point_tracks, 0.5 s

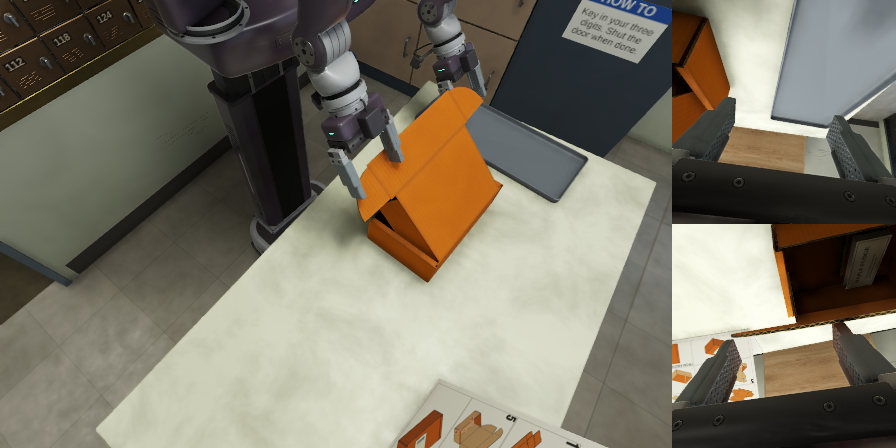R 69 -87 606, 40 73 56, 66 -65 37, 94. L 313 -287 845, 47 75 46, 67 -64 38, 94. Base. Camera 1519, -1 -51 -86
0: (348.8, 107.9, 0.540)
1: (354.0, 192.4, 0.585)
2: (395.6, 152.5, 0.627)
10: (450.9, 53.2, 0.789)
11: (479.2, 90.3, 0.866)
12: (454.0, 115.1, 0.823)
base: (0.000, 0.000, 0.000)

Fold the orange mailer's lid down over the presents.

0: (339.4, 137.9, 0.614)
1: (339.6, 209.1, 0.669)
2: (377.2, 173.0, 0.711)
10: (460.5, 30.0, 0.731)
11: (477.3, 72.8, 0.831)
12: (450.9, 98.1, 0.788)
